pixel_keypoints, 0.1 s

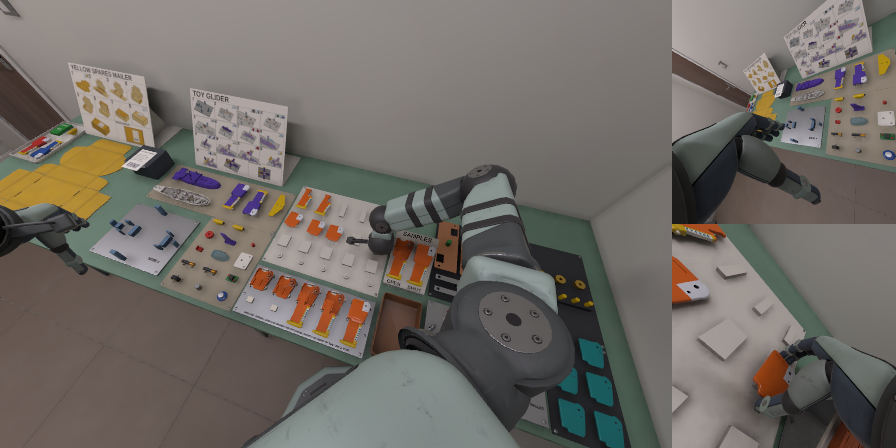R 144 65 848, 0 56 83, 39 -77 51, 62, tips 13 3 104, 20 77 105, 5 77 105, -8 35 52. L -425 35 416, 0 58 81, 52 69 -50, 81, tips 13 10 103, 18 -89 104, 3 -89 105, -11 -90 102. Base. Head -31 54. Camera 748, 0 -58 -81

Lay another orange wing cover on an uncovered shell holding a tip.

R542495499534536503540513494t500504500i500499500m500497500r500500500 L167458499246565500245499500 B500500500
